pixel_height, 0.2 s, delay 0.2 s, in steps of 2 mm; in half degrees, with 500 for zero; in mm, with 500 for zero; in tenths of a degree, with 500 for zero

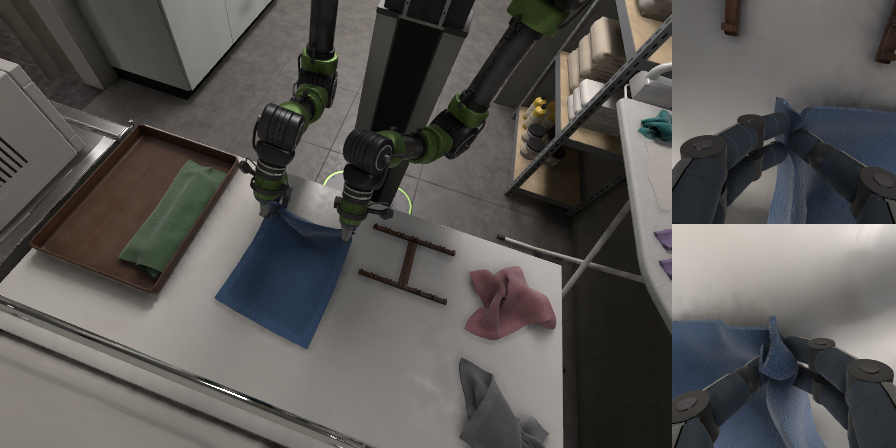R -81 699 431, 6 99 11, 48 -13 87, 3, tips 0 -12 146, 12 7 147, -12 9 147. L 95 700 381, 4 99 12, -25 12 -96, 0, tips 0 12 145, 12 -5 147, -12 -4 147. Base. Camera 1628, 8 87 48, 100 -9 0

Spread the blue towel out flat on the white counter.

R285195451509500495497t500516493i500487494m500488494 L353214450510500497500t500487495i500512495m500509496 B500500500
